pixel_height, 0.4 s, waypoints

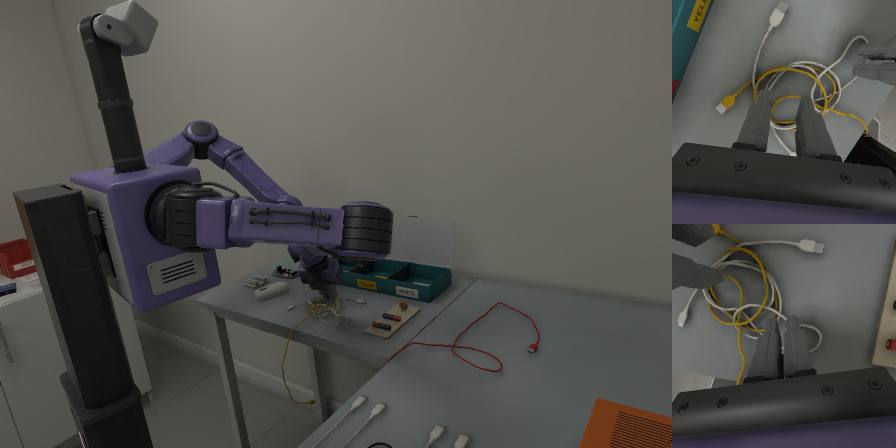R -74 500 1129, 16 88 44, 94 0 -35, 9. L -103 486 1226, 33 94 -11, -34 0 -94, 28. Base. Camera 573, -3 26 96, 99 12 0

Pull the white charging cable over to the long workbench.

R332296068499481500501 L313277083500510500485 B500500500
